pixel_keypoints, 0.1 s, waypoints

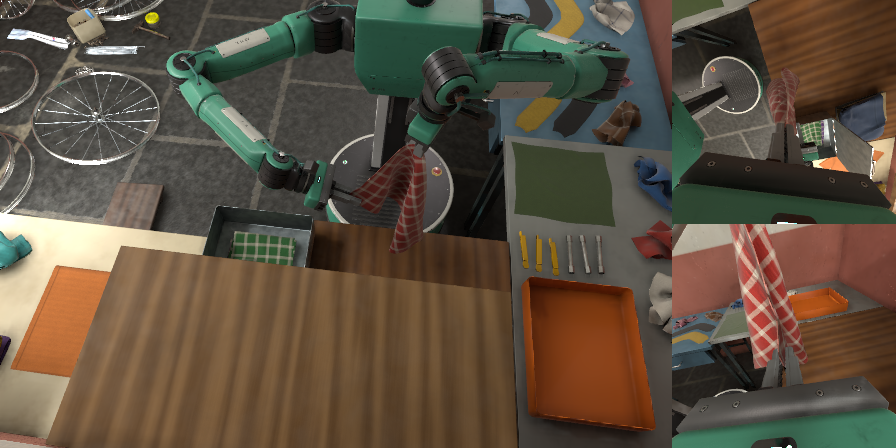R 50 -63 1151, 92 31 23, -18 87 -46, 6. L 173 -153 959, -6 43 90, -54 74 -39, 2. Base. Camera 1277, -1 -47 -88

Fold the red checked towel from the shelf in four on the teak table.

R474438501520452502518469499 L597331499581392500585384498 B500500500
